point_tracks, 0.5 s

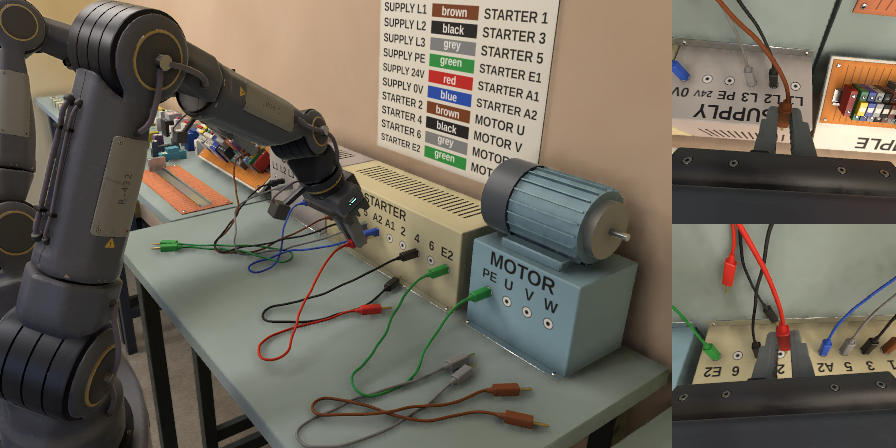R 33 22 1020, 39 68 62, -62 -30 73, 12. L -194 -170 1357, 56 54 62, -55 -32 77, 12. Base. Camera 526, 0 -92 -39
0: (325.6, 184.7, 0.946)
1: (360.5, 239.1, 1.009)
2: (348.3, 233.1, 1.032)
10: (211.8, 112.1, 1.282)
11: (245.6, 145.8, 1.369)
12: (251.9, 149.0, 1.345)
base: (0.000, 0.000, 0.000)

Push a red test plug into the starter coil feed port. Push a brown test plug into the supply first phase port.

0: (337.9, 186.3, 1.008)
1: (369.4, 237.0, 1.071)
2: (362.7, 233.2, 1.087)
10: (227.3, 131.9, 1.336)
11: (252.5, 170.6, 1.415)
12: (256.5, 172.9, 1.400)
